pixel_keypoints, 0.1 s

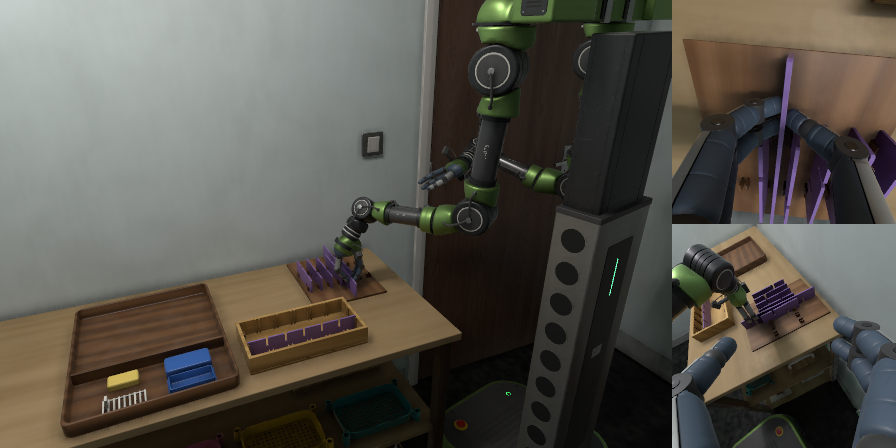R 315 -132 1622, -86 51 7, -4 -20 98, 90, tips 0 -54 145, 12 53 147, -12 53 147. L 45 176 1542, 7 91 40, -93 21 -31, 0, tips 0 9 146, 12 -8 147, -12 -9 147. Base. Camera 1592, -2 -92 -39

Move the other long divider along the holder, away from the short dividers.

R620414500594444497586439503t500500500i500500500m500500500 L510530500t500478487i500519491m500516492 B500500500
